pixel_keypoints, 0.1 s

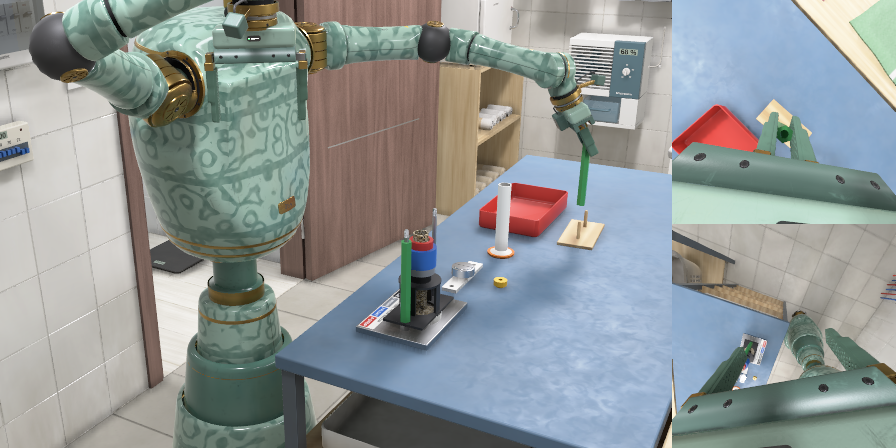R -109 -159 1175, 2 93 37, -100 3 -2, 110. L 584 -173 1901, 49 80 35, 5 37 -93, 17. Base. Camera 753, -2 -93 -37

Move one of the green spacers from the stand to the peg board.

R418204500 L735325507757392511754388503 B500500500
